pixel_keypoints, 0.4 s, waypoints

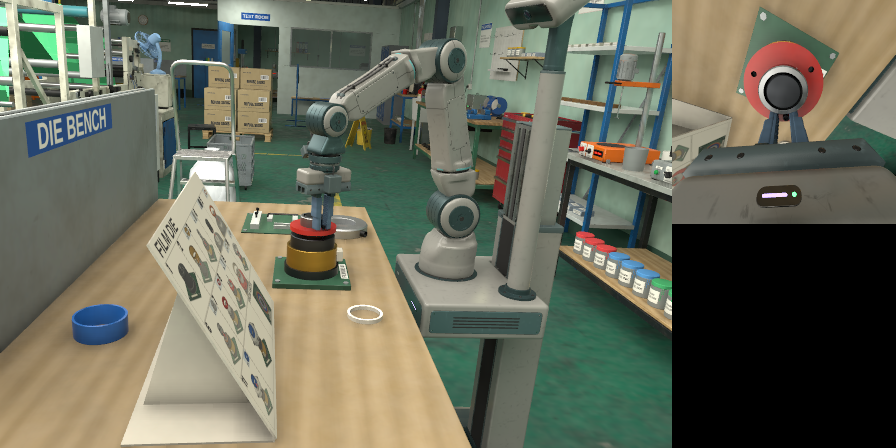R -31 -1 1202, -6 96 27, 83 -11 54, 15. Base. Camera 471, 6 -96 -28

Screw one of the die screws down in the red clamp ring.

R495419495486501497496499494 B500500499
